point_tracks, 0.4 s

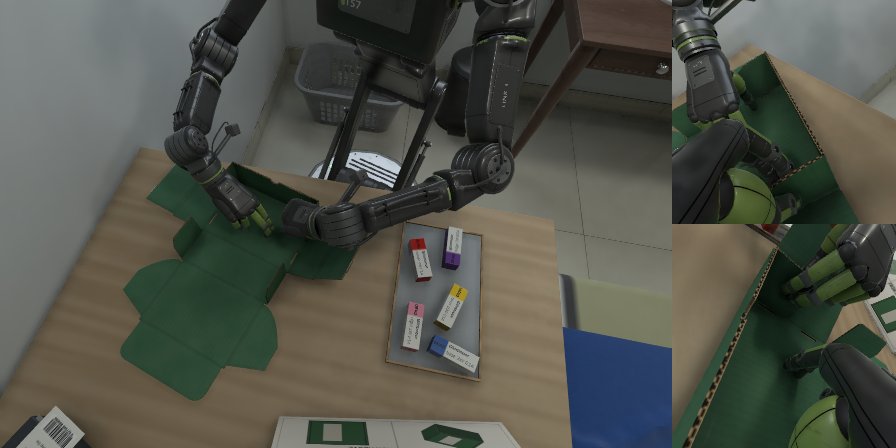R -205 -14 885, -1 49 87, 80 52 -29, 96, tips 15 -12 122, 24 106 124, 6 107 125, -10 40 66, -21 39 60. L -61 -1 836, 7 28 96, 89 42 -18, 0, tips 15 -37 124, 24 -52 124, 6 -51 125, -10 -43 56, -22 -42 51. Base. Camera 798, 2 -46 -89
0: (237.8, 188.1, 0.780)
1: (231.3, 204.5, 0.902)
2: (267.1, 229.9, 0.868)
3: (0.015, -0.012, 0.122)
4: (0.024, 0.106, 0.124)
5: (0.006, 0.107, 0.125)
6: (-0.010, 0.040, 0.066)
7: (-0.021, 0.039, 0.060)
10: (299.2, 205.1, 0.721)
11: (311.5, 224.4, 0.834)
12: (303.7, 220.7, 0.838)
13: (0.015, -0.037, 0.124)
14: (0.024, -0.052, 0.124)
15: (0.006, -0.051, 0.125)
16: (-0.010, -0.043, 0.056)
17: (-0.022, -0.042, 0.051)
base: (0.000, 0.000, 0.000)

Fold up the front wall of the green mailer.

0: (239.8, 191.3, 0.794)
1: (233.7, 206.5, 0.915)
2: (267.0, 230.3, 0.886)
3: (0.016, -0.007, 0.123)
5: (0.007, 0.098, 0.127)
6: (-0.010, 0.040, 0.065)
10: (299.0, 205.9, 0.722)
11: (319.2, 228.9, 0.831)
12: (295.8, 217.7, 0.842)
13: (0.015, -0.014, 0.124)
14: (0.023, -0.077, 0.125)
15: (0.005, -0.077, 0.125)
16: (-0.010, -0.041, 0.060)
17: (-0.021, -0.040, 0.054)
